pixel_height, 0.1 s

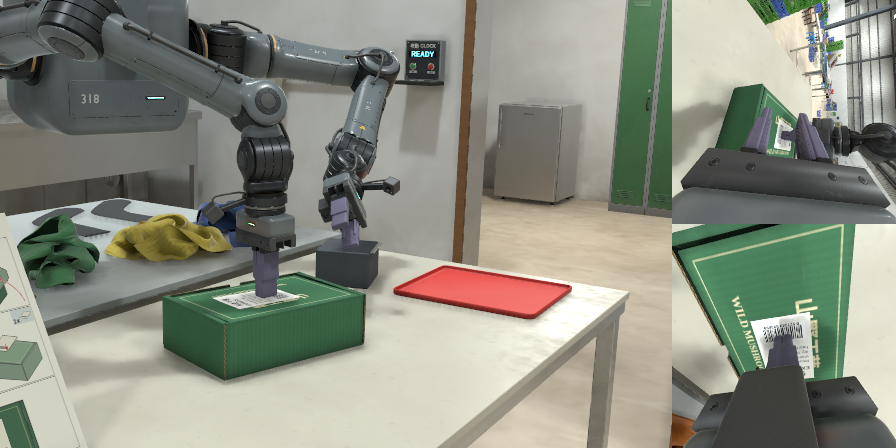R -101 368 1319, 2 100 2, 65 0 -76, 1. L 24 300 1436, 0 37 -93, -40 -85 -34, 35. Base. Camera 465, 1 19 98, 100 -3 0

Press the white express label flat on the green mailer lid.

R266284102500500500505 L344232165500500500500 B500500500
